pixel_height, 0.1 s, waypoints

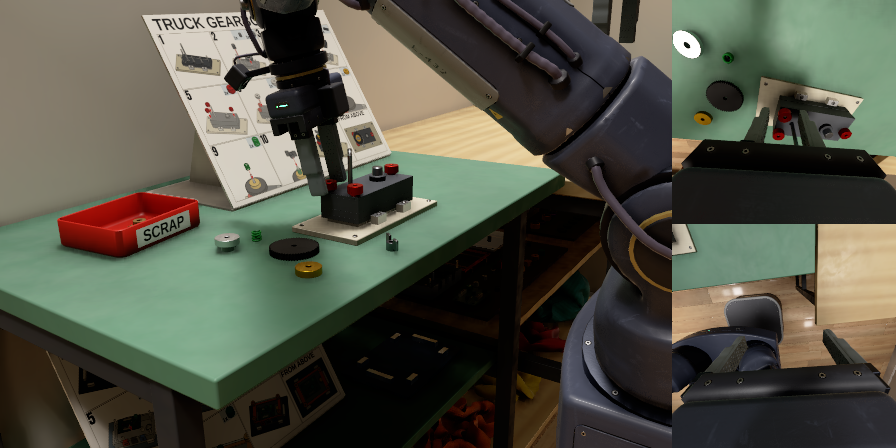R 383 45 946, 0 100 0, 62 0 78, 110. L -17 199 800, 20 98 1, 46 -10 88, 41. Camera 263, -1 31 95, 100 3 0

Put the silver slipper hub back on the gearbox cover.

R613036217 L322170074500500500500
